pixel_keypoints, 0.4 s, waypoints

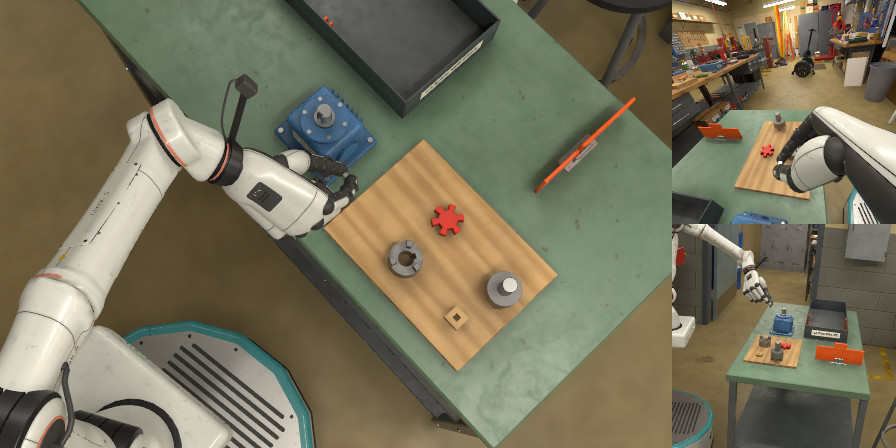R 11 -71 1165, 53 -22 82, 59 79 -18, 0, tips 21 55 176, 23 78 178, 9 63 90, -14 60 80, -31 59 72. Camera 1311, 0 -22 -97

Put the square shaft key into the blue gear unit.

R415364527457342526465357526t502518494i503484494m500500500r500500500l501500500
